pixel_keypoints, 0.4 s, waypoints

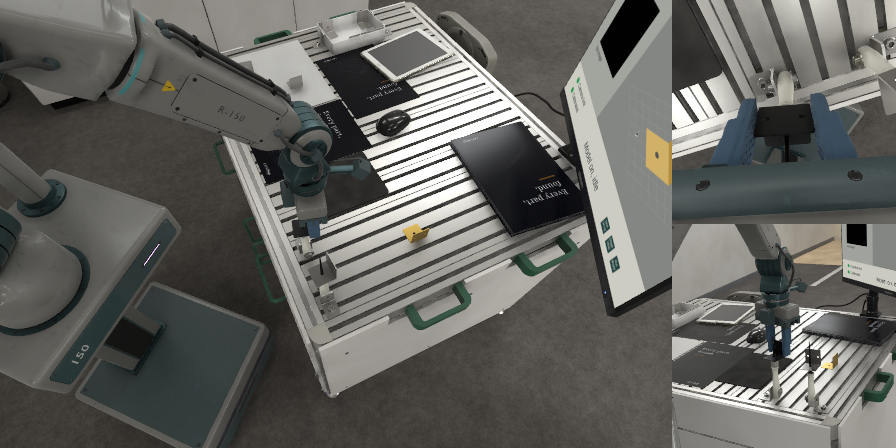R -44 -5 690, 2 52 85, 16 84 -52, 39. Camera 723, -2 -52 -85

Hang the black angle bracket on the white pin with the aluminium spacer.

R471437499473467510479524490
